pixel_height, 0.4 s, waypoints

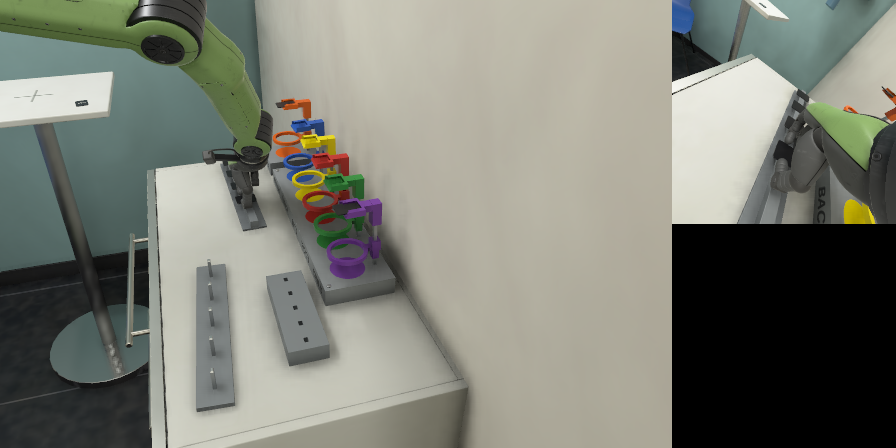R -192 586 996, 0 100 0, -30 0 95, 15, tips 17 25 107, 18 67 108, 6 44 66, -10 40 59. Base. Camera 602, 0 54 84, 100 0 0

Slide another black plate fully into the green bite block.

R243200018500500500485t500504498i501494498m500500497r500501498
